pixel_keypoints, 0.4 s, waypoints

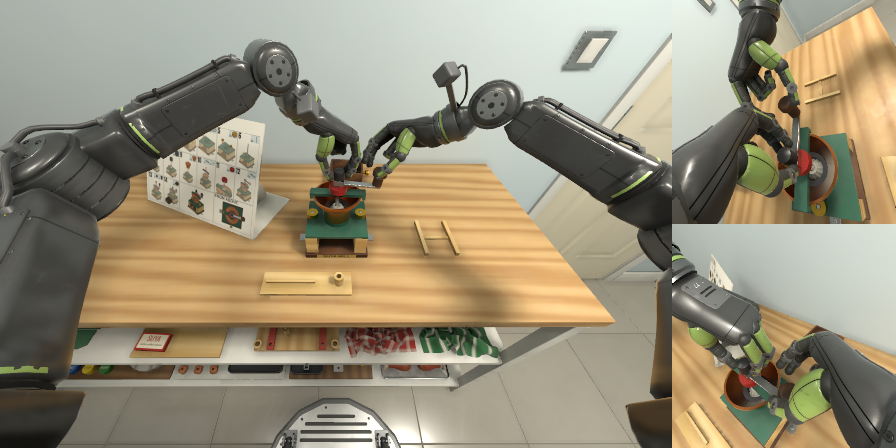R 82 -123 498, -60 69 40, -34 -67 66, 37, tips 15 21 124, 24 73 125, 6 73 126, -10 41 66, -22 39 59. L 4 -109 500, -1 70 71, -91 28 -30, 23, tips 16 -29 123, 23 -67 125, 5 -67 125, -9 -40 63, -21 -39 57. Base. Head 0 46. Camera 498, 0 -70 -72

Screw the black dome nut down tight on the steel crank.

R579339501544424497530401505t500501500i500500500m500500500r500500500l501500499 L503335499500429487506415509t499499501i500504500m501504500r499500503l500500502 B500500500 E504499
